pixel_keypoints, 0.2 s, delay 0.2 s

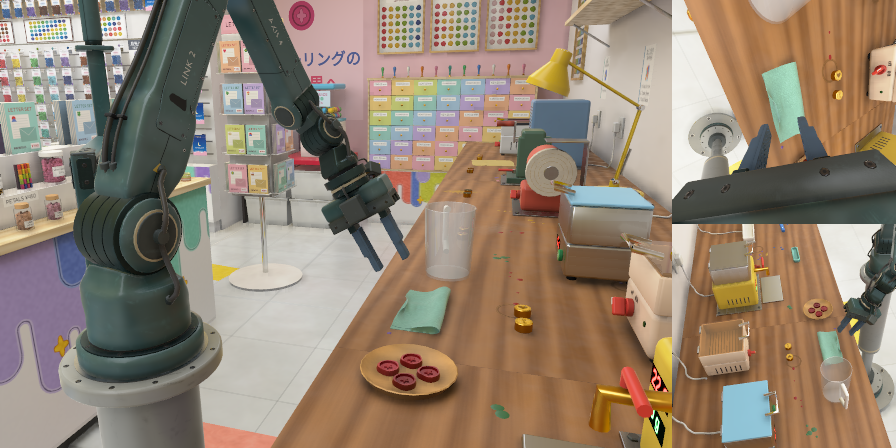R 85 52 821, 49 87 7, 82 -42 -39, 38. Camera 1209, -1 -97 -26

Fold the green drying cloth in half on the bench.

R504417496512537508571495483
